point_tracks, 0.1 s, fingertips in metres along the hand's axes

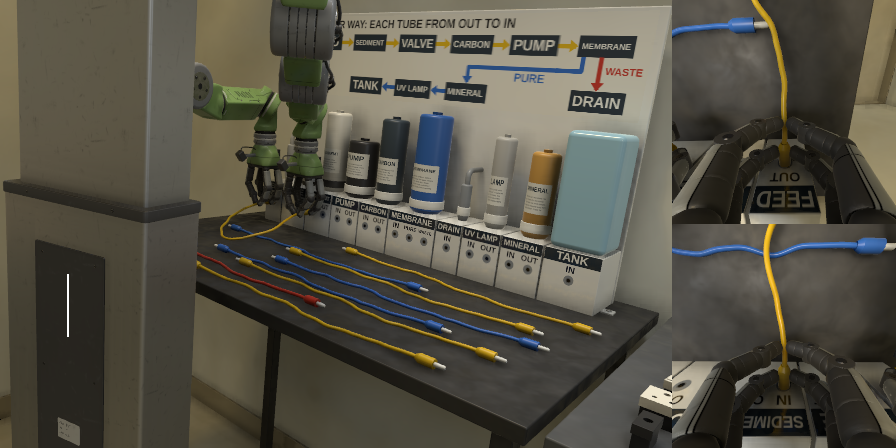R -85 -34 1486, -7 96 26, -77 -21 60, 2, tips 19 -9 145, 18 10 146, -18 12 146, -18 -13 145. L -195 -64 1575, -6 97 23, -71 -20 67, 2, tips 18 9 146, 18 -9 146, -18 -11 145, -18 14 145. Base. Camera 351, 9 -97 -21
0: (304.1, 162.6, 1.456)
1: (304.7, 210.5, 1.480)
2: (298.1, 208.7, 1.493)
3 thumb: (0.019, -0.009, 0.145)
4 index: (0.018, 0.010, 0.146)
5 middle: (-0.018, 0.012, 0.146)
6 ring: (-0.018, -0.013, 0.145)
10: (263.5, 154.2, 1.548)
11: (259.8, 198.2, 1.583)
12: (264.9, 199.6, 1.568)
13 thumb: (0.018, 0.009, 0.146)
14 index: (0.018, -0.009, 0.146)
15 middle: (-0.018, -0.011, 0.145)
16 ring: (-0.018, 0.014, 0.145)
base: (0.000, 0.000, 0.000)

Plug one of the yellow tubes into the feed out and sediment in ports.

0: (304.3, 162.9, 1.457)
1: (309.1, 211.9, 1.473)
2: (294.4, 207.9, 1.503)
3 thumb: (0.019, -0.025, 0.146)
4 index: (0.018, 0.024, 0.146)
5 middle: (-0.018, 0.023, 0.147)
6 ring: (-0.018, -0.024, 0.146)
10: (263.8, 154.7, 1.548)
11: (256.7, 197.7, 1.593)
12: (268.6, 201.0, 1.559)
13 thumb: (0.018, 0.024, 0.147)
14 index: (0.018, -0.025, 0.147)
15 middle: (-0.018, -0.023, 0.147)
16 ring: (-0.018, 0.024, 0.147)
